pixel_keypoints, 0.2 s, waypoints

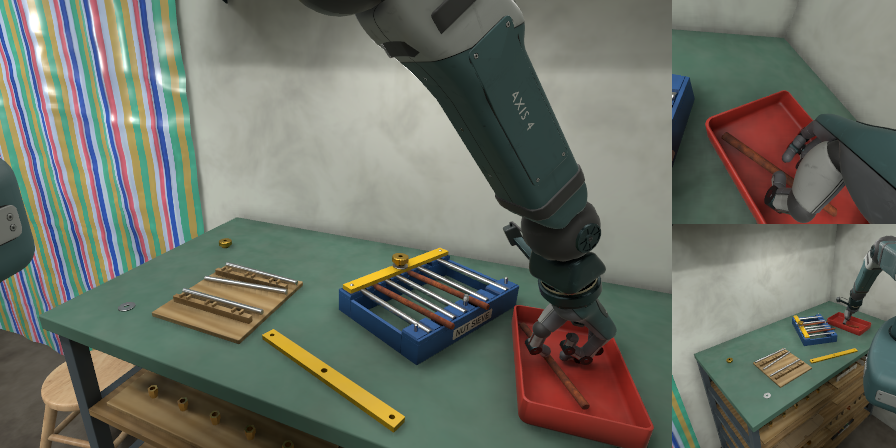R 304 191 578, -24 83 50, 97 22 11, 8, tips 18 30 107, 18 63 108, 6 44 66. Base. Camera 393, 0 -93 -36

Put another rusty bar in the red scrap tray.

R761606500705699500720703500t500500499i500501500m500500506 B500500500
